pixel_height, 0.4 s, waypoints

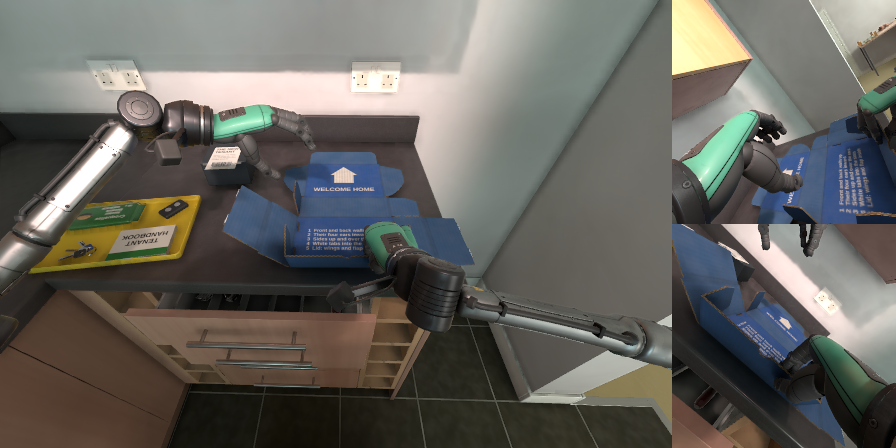R 68 404 324, -3 93 37, -18 -37 91, 0, tips 16 38 124, 21 52 126, 4 50 124, -13 47 122, -27 49 109. L -83 255 436, 53 82 21, -76 57 -32, 68, tips 16 -5 124, 21 -89 126, 4 -88 125, -12 -89 122, -27 -85 111. Base. Head 2 40. Camera 454, 0 69 72, 100 0 0

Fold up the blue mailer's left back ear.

R371257052500500500505t500496500i500503500m500503500r500503500l500505500 L292161195499494501480t499490500i500512500m500512500r500512500l500506498 B500500500 E500500
